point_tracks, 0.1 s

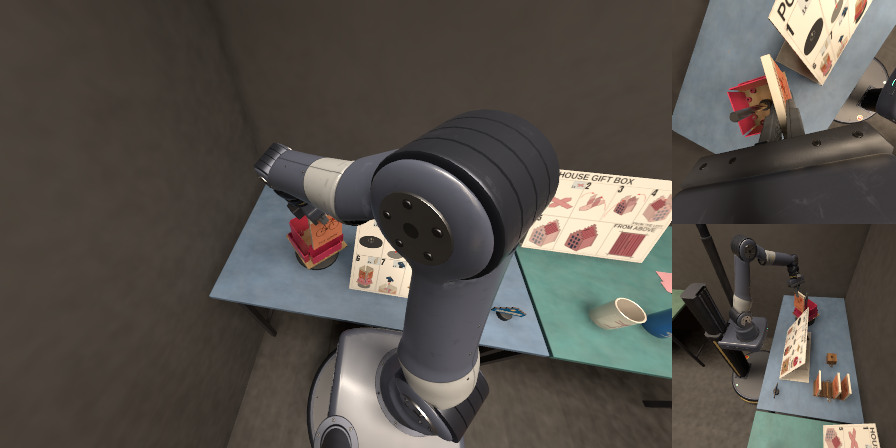R -37 -17 623, 32 40 86, 56 65 -51, 10. Base. Head 10 53. Camera 772, 0 -60 -80
0: (301.8, 194.4, 0.520)
1: (318.4, 213.3, 0.631)
2: (324.2, 220.3, 0.616)
base: (0.000, 0.000, 0.000)
head: (0.167, 0.922)

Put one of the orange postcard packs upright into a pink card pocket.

0: (302.6, 203.2, 0.538)
1: (318.6, 220.1, 0.648)
2: (323.8, 226.6, 0.635)
